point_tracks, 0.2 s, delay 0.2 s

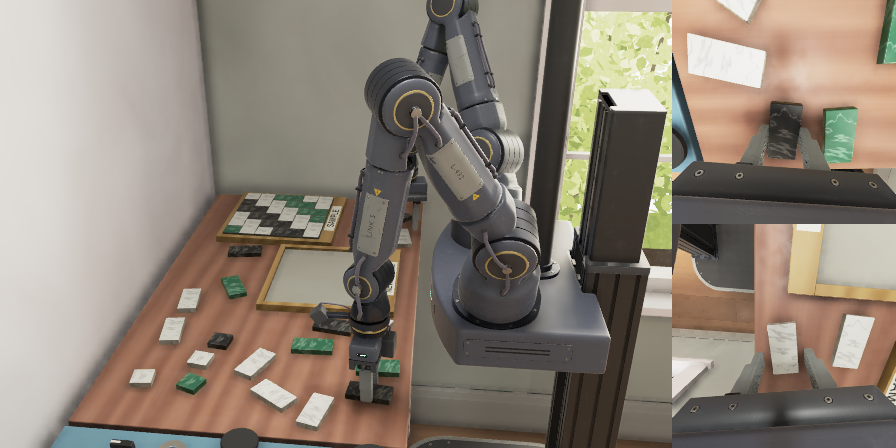R 163 2 1840, 2 90 45, -100 3 -2, 52. L 59 286 1320, 2 90 44, 24 -43 87, 39. Base. Camera 864, -2 -90 -44
0: (402.4, 179.1, 1.786)
1: (415.7, 223.6, 1.840)
2: (386.7, 224.4, 1.839)
10: (368.3, 328.4, 1.267)
11: (371.7, 375.0, 1.346)
12: (364.9, 395.6, 1.295)
base: (0.000, 0.000, 0.000)

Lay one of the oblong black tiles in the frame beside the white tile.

10: (368.1, 316.4, 1.259)
11: (371.6, 365.4, 1.334)
12: (365.0, 382.8, 1.290)
